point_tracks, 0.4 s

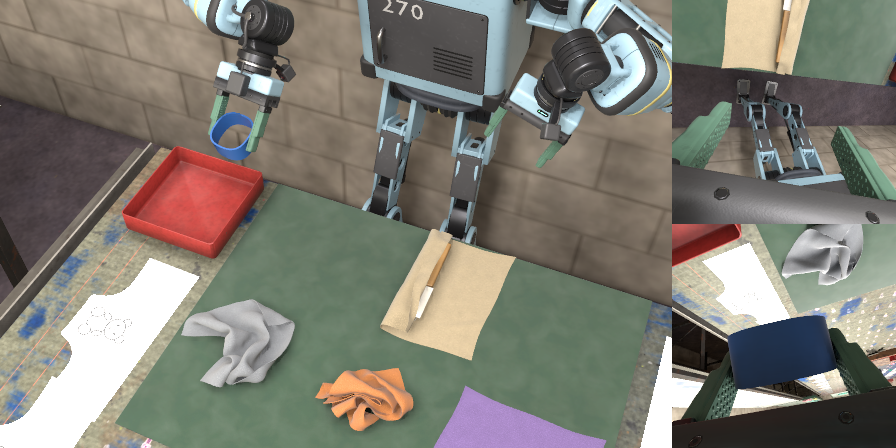R -182 -154 1470, -31 93 21, 85 37 -38, 73. L 303 -134 1389, -28 51 81, -85 -52 4, 90. Base. Camera 2158, -3 -66 -75
0: (251.7, 70.8, 1.444)
1: (211.5, 127.6, 1.488)
2: (253.6, 145.0, 1.452)
10: (550.6, 97.5, 1.292)
11: (487.6, 126.0, 1.391)
12: (543.9, 160.0, 1.387)
base: (0.000, 0.000, 0.000)

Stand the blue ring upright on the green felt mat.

0: (251.0, 74.2, 1.446)
1: (212.5, 131.1, 1.491)
2: (252.3, 147.8, 1.457)
10: (549.3, 100.4, 1.292)
11: (487.0, 128.6, 1.393)
12: (543.5, 162.1, 1.389)
